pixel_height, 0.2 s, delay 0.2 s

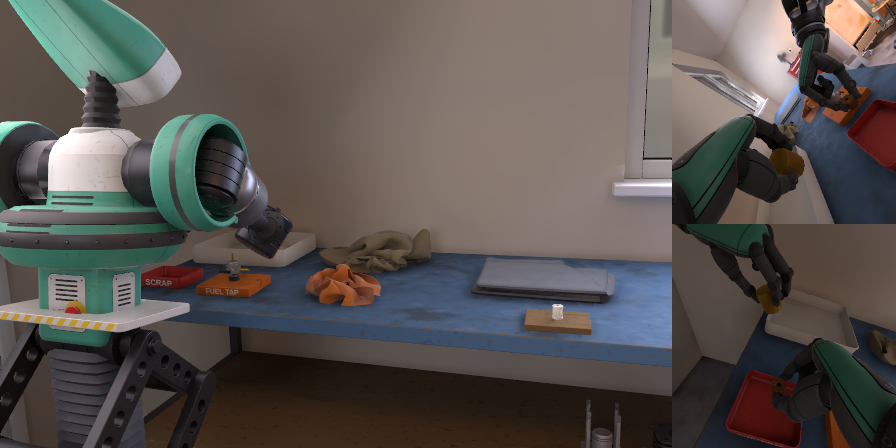R -444 309 1607, -32 93 18, 46 -1 89, 5, tips 14 32 124, 16 58 125, 7 45 63, -10 43 56, -22 41 51. L -463 257 1751, 55 84 0, -72 47 52, 28, tips 15 -27 124, 23 -68 125, 6 -71 125, -10 -43 56, -22 -41 51. Base. Camera 429, -1 18 98, 100 4 0

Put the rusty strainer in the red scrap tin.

R161254072499500498495t502514495i502487495m500500500r500500500l501499501 L173209172500500500485t503475492i499514496m500510496r500500500l501501501 B500500500
